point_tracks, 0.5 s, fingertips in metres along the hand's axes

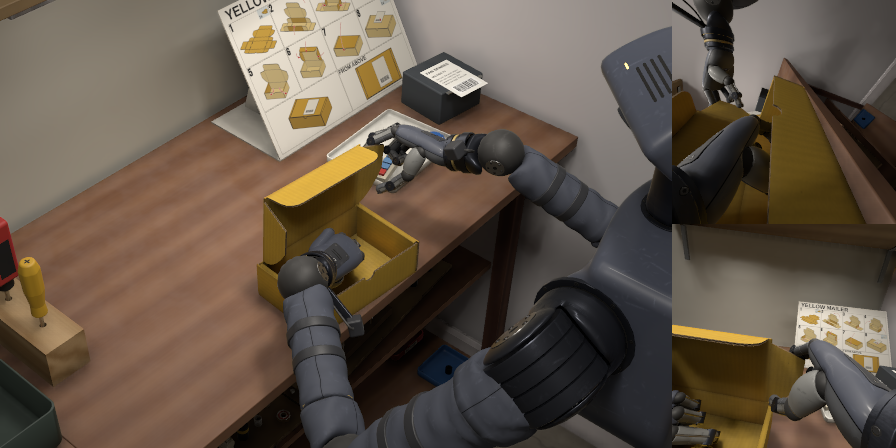R 63 -85 1795, -70 58 42, -50 -82 29, 40, tips 15 19 124, 24 74 125, 6 74 125, -10 40 66, -21 39 60. L -6 83 1777, -21 29 93, -69 63 -35, 36, tips 8 -23 123, 23 -75 125, 6 -75 125, -10 -40 66, -21 -39 59. Base. Camera 1227, 1 -76 -64
0: (426.2, 127.7, 1.744)
1: (382.4, 186.5, 1.786)
2: (364.0, 157.5, 1.803)
3 thumb: (0.015, 0.019, 0.124)
4 index: (0.024, 0.074, 0.125)
5 middle: (0.006, 0.074, 0.125)
6 ring: (-0.010, 0.040, 0.066)
7 little: (-0.021, 0.039, 0.060)
10: (347.4, 254.4, 1.665)
11: (319.5, 284.5, 1.767)
12: (343.2, 262.3, 1.787)
13 thumb: (0.008, -0.023, 0.123)
14 index: (0.023, -0.075, 0.125)
15 middle: (0.006, -0.075, 0.125)
16 ring: (-0.010, -0.040, 0.066)
17 little: (-0.021, -0.039, 0.059)
base: (0.000, 0.000, 0.000)

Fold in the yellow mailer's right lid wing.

0: (403.7, 126.6, 1.760)
1: (368.7, 193.3, 1.780)
2: (342.1, 168.7, 1.787)
3 thumb: (0.016, 0.018, 0.124)
7 little: (-0.022, 0.039, 0.059)
10: (345.5, 263.9, 1.673)
11: (315.1, 300.1, 1.771)
12: (347.5, 268.7, 1.799)
13 thumb: (0.035, -0.001, 0.124)
14 index: (0.023, -0.074, 0.125)
15 middle: (0.006, -0.074, 0.125)
base: (0.000, 0.000, -0.001)
